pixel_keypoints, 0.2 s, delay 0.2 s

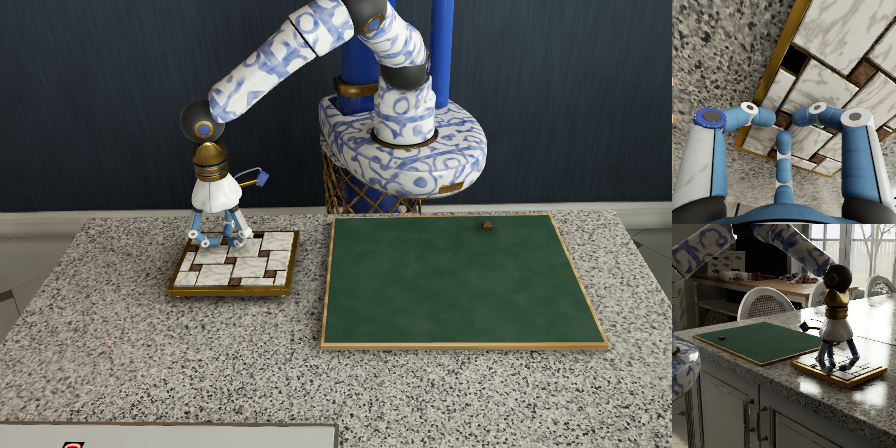R -212 35 1152, 5 83 56, -8 56 -83, 22, tips 0 -19 132, 16 9 133, -16 9 133. Base. Camera 694, -5 -82 -56

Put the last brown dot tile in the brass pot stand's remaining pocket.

R379442497392512500386533495t500497500i503502500m498502500 B500500500
